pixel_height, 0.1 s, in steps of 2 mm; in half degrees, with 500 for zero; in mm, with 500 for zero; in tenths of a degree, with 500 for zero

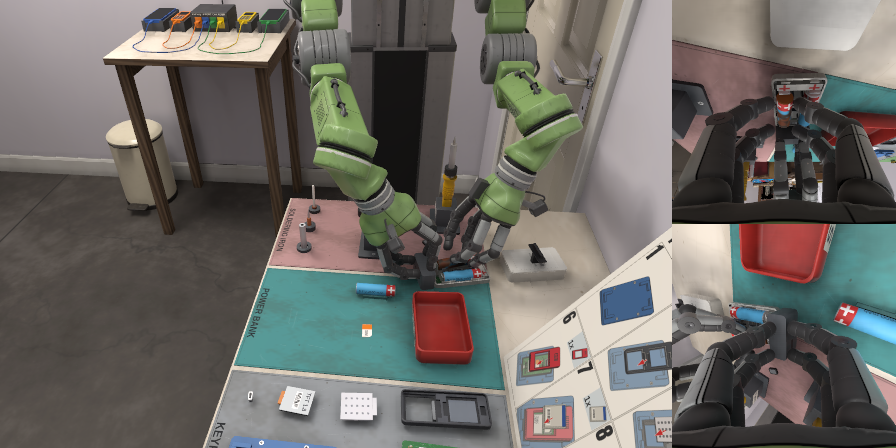R 123 584 656, 48 88 5, -87 48 -12, 11, tips 18 -16 146, 18 11 145, -18 11 145, -18 -19 146. L 200 584 679, -43 90 -11, 11 -7 -99, 20, tips 18 18 146, 18 -18 147, -18 -19 147, -18 18 147. Base. Camera 1440, -2 61 80, 100 3 0

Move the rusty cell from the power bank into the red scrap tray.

R417265422502500502489t500517493i500482491m500480490r500523491 L461254426500500500492t500495501i500505500m500506500r500495500 B500500500
